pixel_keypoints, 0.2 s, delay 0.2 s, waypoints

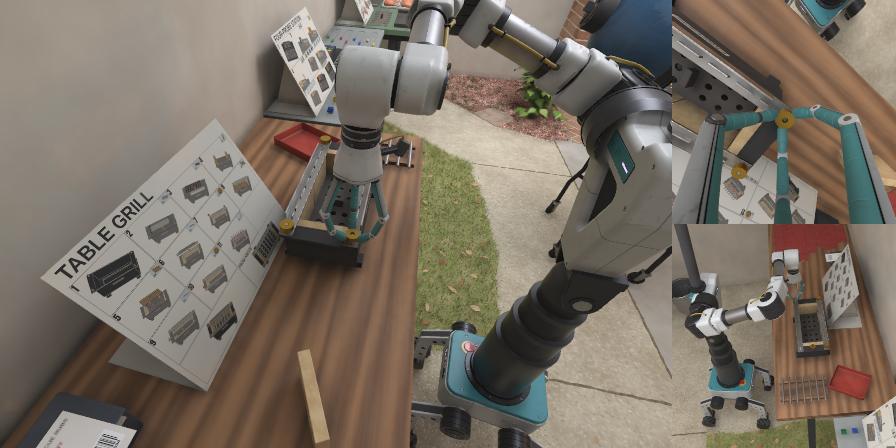R 30 18 646, -3 71 70, -7 70 -71, 20, tips 0 -15 198, 16 9 199, -15 6 199. Base. Camera 1462, 3 -71 -70

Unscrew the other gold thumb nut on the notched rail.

R520439496505507488526520507t500524490i468478484m535487484 B500500500
